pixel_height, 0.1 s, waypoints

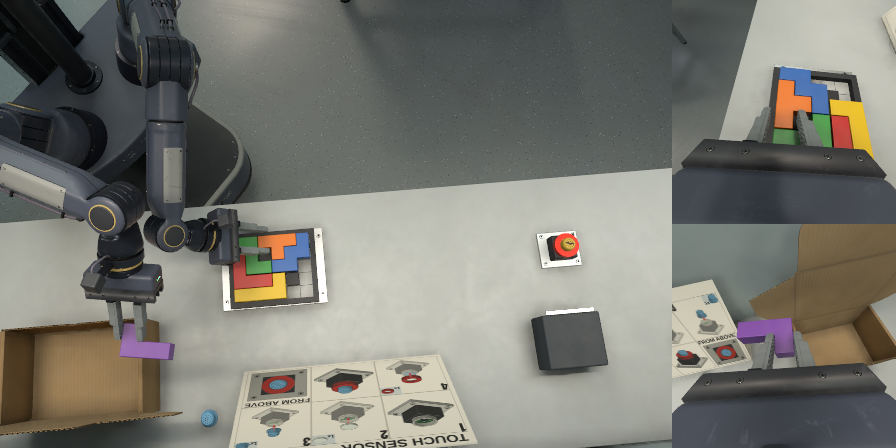R -344 1000 61, -5 62 -78, -100 1 7, 26. L -162 1258 273, 75 66 7, 9 0 -100, 37. Base. Camera 1309, 0 97 24, 100 0 0

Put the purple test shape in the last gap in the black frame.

R137333309488483496474 L258216082500501500500 B500500500
